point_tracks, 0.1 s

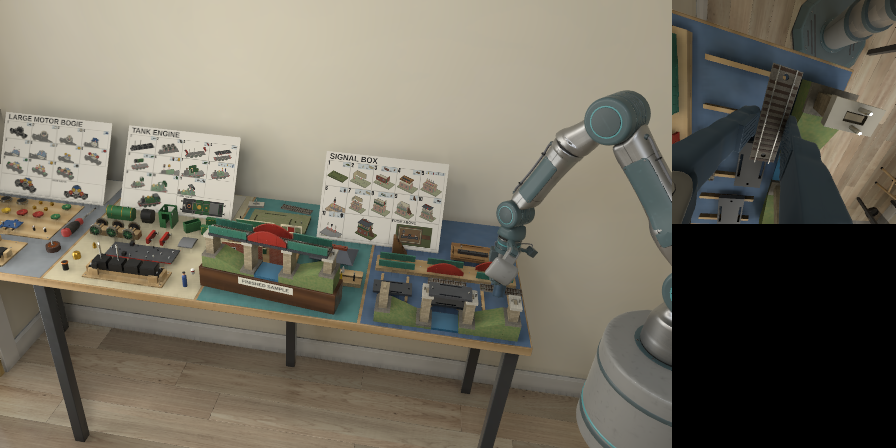R 465 194 1685, -7 90 43, -18 41 -89, 30. Base. Camera 1102, 5 -86 -52
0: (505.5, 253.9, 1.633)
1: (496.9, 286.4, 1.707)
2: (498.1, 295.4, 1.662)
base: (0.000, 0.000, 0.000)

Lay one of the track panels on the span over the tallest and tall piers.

0: (498.3, 242.7, 1.603)
1: (490.3, 278.9, 1.663)
2: (490.8, 282.6, 1.644)
